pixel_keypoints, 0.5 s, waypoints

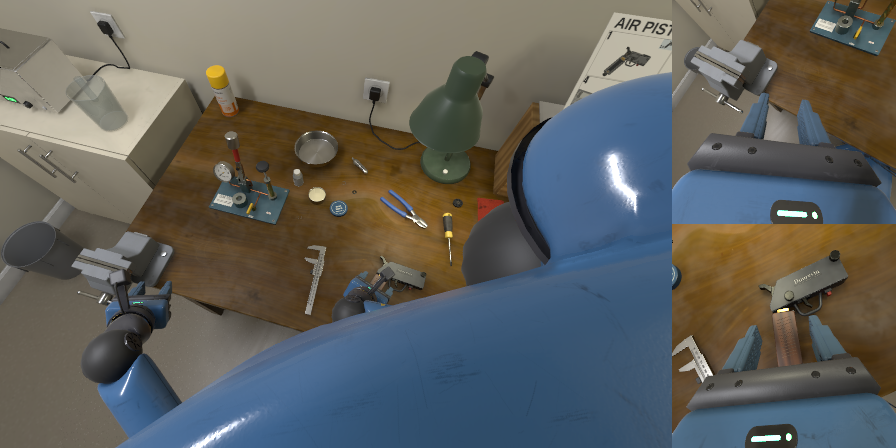R 107 163 828, 35 -9 93, 82 51 -26, 67. L -395 142 675, -26 -25 93, 96 2 28, 42. Base. Head -29 63. Camera 872, 0 -46 -89

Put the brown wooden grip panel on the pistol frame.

R527610490525575491553602491 L301640502 B500500500 E500500
